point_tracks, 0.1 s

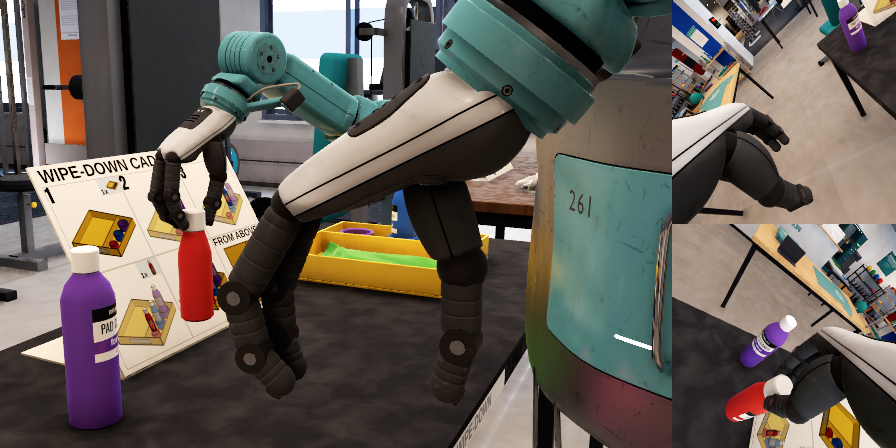R -178 -8 912, 0 98 20, -75 13 -65, 21, tips 15 27 124, 20 63 125, 4 62 126. L 13 66 342, 0 98 20, 98 5 -22, 61, tips 15 -9 125, 21 -84 125, 4 -85 125. Base. Camera 384, 0 -98 -20
0: (188.3, 118.8, 0.888)
1: (206.2, 214.2, 0.925)
2: (177.3, 218.3, 0.899)
3: (0.015, 0.027, 0.124)
4: (0.020, 0.063, 0.125)
5: (0.004, 0.062, 0.126)
10: (366.9, 104.1, 0.319)
11: (451.1, 372.7, 0.334)
12: (281.0, 357.3, 0.351)
13: (0.015, -0.009, 0.125)
14: (0.021, -0.084, 0.125)
15: (0.004, -0.085, 0.125)
base: (0.000, 0.000, 0.000)

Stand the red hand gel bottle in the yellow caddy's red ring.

0: (188.6, 118.7, 0.891)
1: (201.1, 214.7, 0.923)
2: (183.0, 217.2, 0.906)
3: (0.017, 0.060, 0.111)
4: (0.020, 0.040, 0.116)
5: (0.005, 0.049, 0.120)
10: (366.3, 102.0, 0.321)
11: (450.2, 369.0, 0.336)
12: (281.2, 354.1, 0.353)
13: (0.015, -0.010, 0.124)
base: (-0.007, -0.020, -0.056)
